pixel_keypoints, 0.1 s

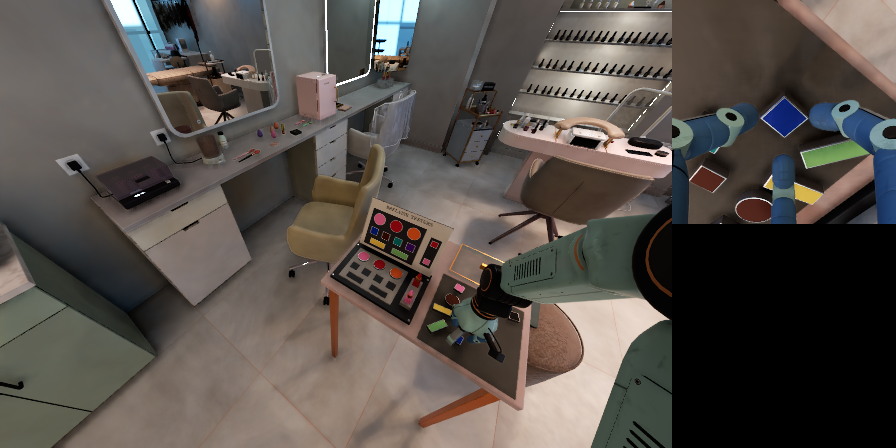R 348 308 630, 0 73 68, -87 -33 35, 42, tips 0 -29 146, 25 15 147, -25 14 146. Base. Camera 689, 0 -73 -69

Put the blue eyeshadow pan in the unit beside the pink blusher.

R638636514631671515610657509t500505500i496497500m504498500
